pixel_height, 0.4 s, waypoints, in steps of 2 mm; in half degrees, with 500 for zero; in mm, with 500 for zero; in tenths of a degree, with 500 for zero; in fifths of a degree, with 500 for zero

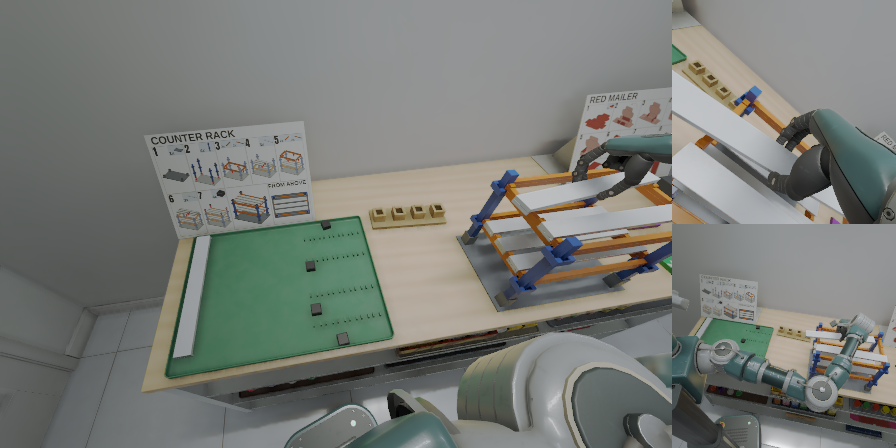R 518 368 394, -2 100 0, -29 -1 96, 35, tips 15 22 125, 24 72 125, 6 72 126, -10 43 56, -22 41 51. Base. Head -26 51. Camera 1532, 0 78 63, 100 0 0

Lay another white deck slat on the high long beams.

R616188574500514499485t501513497i499494499m500493498r500500500l501499501 B500500500
